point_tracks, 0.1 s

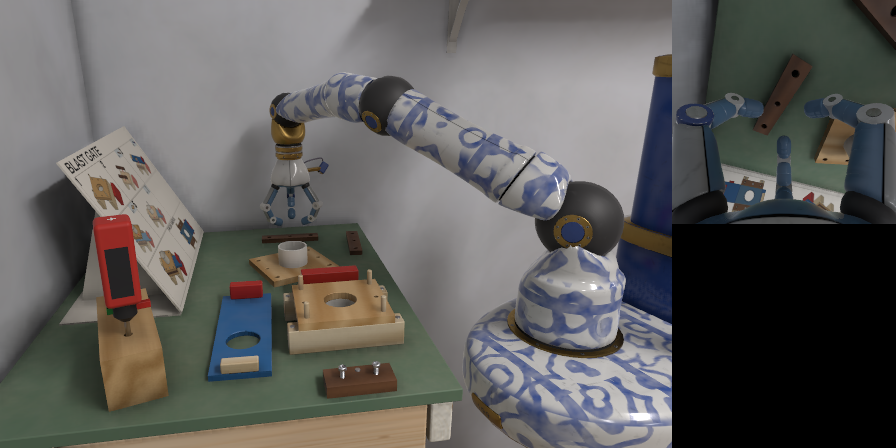R -101 -5 1176, 1 95 31, 10 31 -95, 50, tips 0 -33 134, 28 16 134, -28 16 134. Base. Camera 1248, -1 -95 -31
0: (288.9, 169.5, 1.139)
1: (290.8, 216.5, 1.209)
2: (291.3, 225.7, 1.143)
3: (0.000, -0.033, 0.134)
4: (0.028, 0.016, 0.134)
5: (-0.028, 0.016, 0.134)
base: (0.000, 0.000, 0.000)

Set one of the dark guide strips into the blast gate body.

0: (287.3, 178.5, 1.145)
1: (289.3, 224.8, 1.215)
2: (289.9, 234.4, 1.149)
3: (0.000, -0.033, 0.135)
4: (0.029, 0.016, 0.134)
